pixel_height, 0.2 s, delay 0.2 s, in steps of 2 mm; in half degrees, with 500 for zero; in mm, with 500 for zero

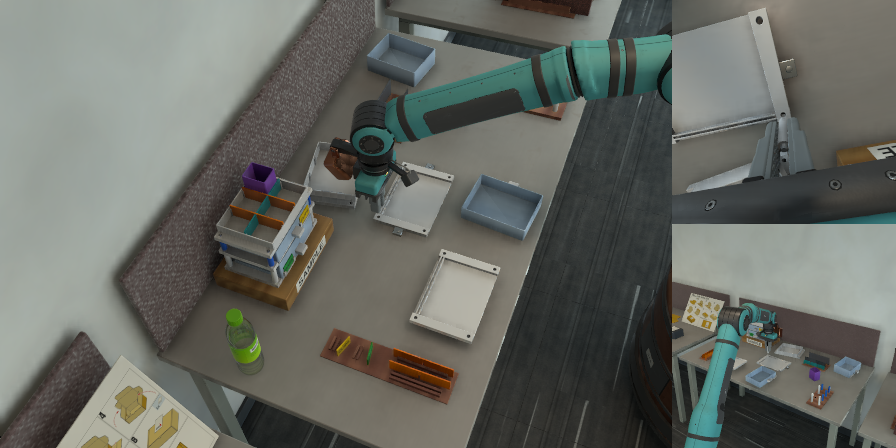R -1 1166 968, 0 100 0, -41 0 -91, 10. Camera 1860, -6 78 62, 100 8 0

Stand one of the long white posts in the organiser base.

R377210334500500500490
